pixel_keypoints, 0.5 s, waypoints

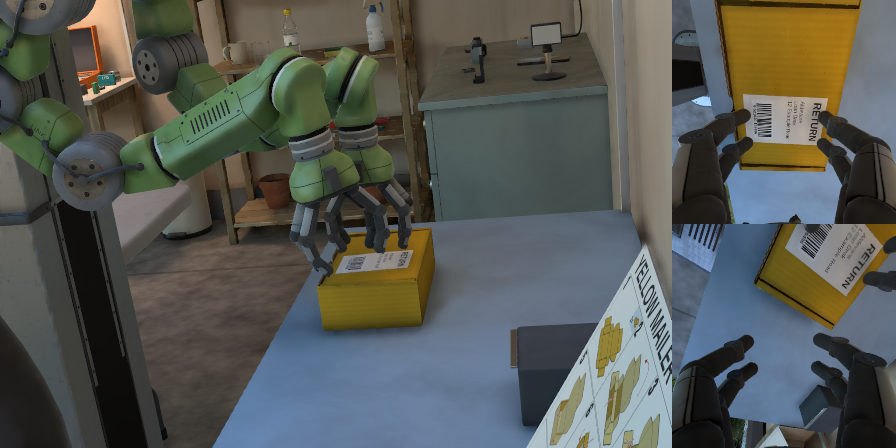R 17 41 1351, 30 91 27, 89 -38 26, 66, tips 18 -41 147, 18 41 147, -18 41 147, -18 -40 147. L 56 22 1495, 14 94 30, 97 -8 -21, 75, tips 18 46 147, 18 -46 147, -18 -45 147, -18 49 148. Base. Camera 594, -13 -94 -30

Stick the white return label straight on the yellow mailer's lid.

R483423501481559500537522501t500500500i500500500m500501500r500499500 L519354553556454556502465548t500499499i500500499m500501500r500496499 B500500500
